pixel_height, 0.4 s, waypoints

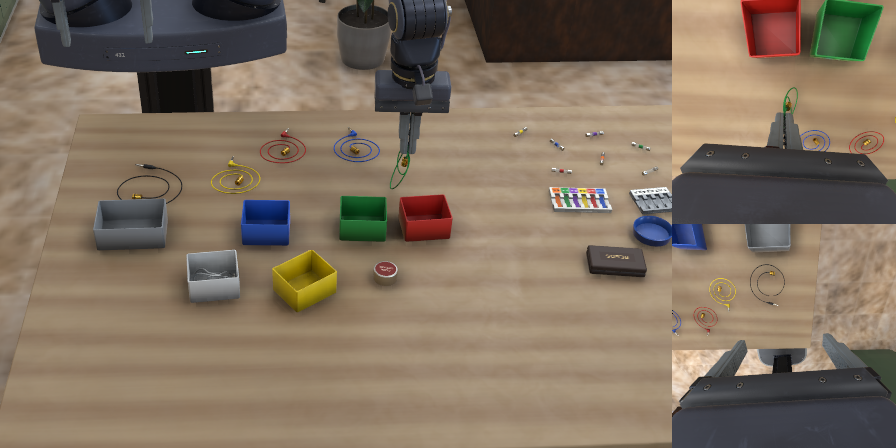R -331 710 1299, 0 100 0, -99 0 -12, 110. L 128 865 1246, 0 100 0, -100 0 1, 2. Camera 942, 1 64 77, 100 -2 0

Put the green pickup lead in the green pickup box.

R106034231500500500500 L407123120500552500498
